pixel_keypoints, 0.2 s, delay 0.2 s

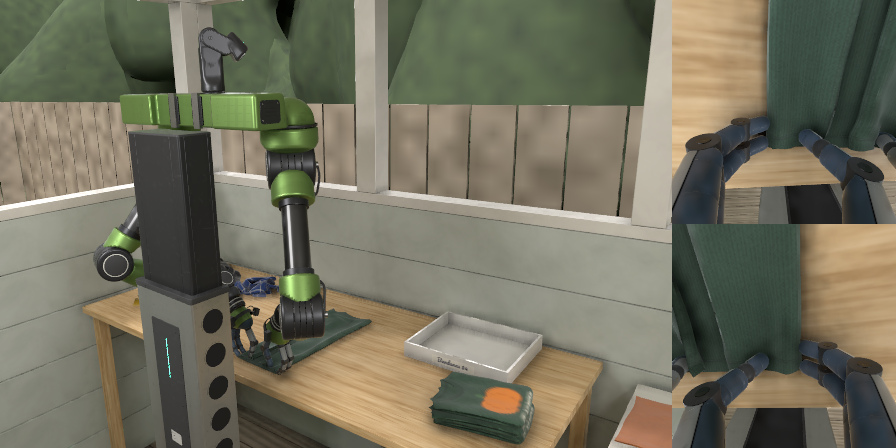R -185 435 1715, -5 95 31, 77 24 -60, 32, tips 0 -25 146, 12 24 146, -12 24 146. L -294 415 1804, 10 98 18, 76 4 -64, 31, tips 0 25 146, 12 -23 146, -12 -23 146. Base. Camera 1659, -2 -97 -25

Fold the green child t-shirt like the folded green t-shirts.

R440658501435706499444714502t500505500i500495500m500496500 L404638500413693502405689498t500496500i500503501m500503501 B500500500
